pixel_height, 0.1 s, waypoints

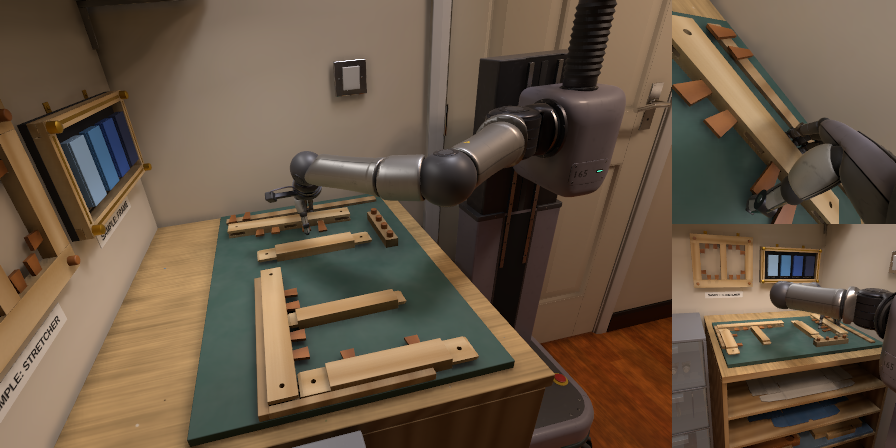R -112 421 823, -1 100 3, -20 -3 98, 75, tips 12 -4 104, 18 87 105, 3 81 106, -10 80 102. Base. Camera 449, -4 46 88, 100 8 0

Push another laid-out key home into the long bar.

R303220029500500499478t500516502i500480502m500496500r500495500 B500500500
